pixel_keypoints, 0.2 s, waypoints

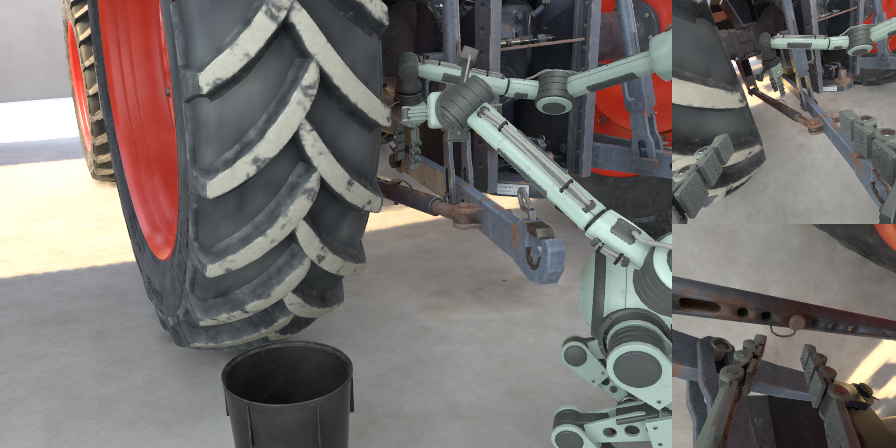R 178 -168 1751, 4 79 61, -53 -50 69, 44. L 189 -184 1185, 5 -9 100, 100 -2 -5, 116. Camera 885, -4 -96 -29

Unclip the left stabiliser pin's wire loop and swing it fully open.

R568344511576416506560401507
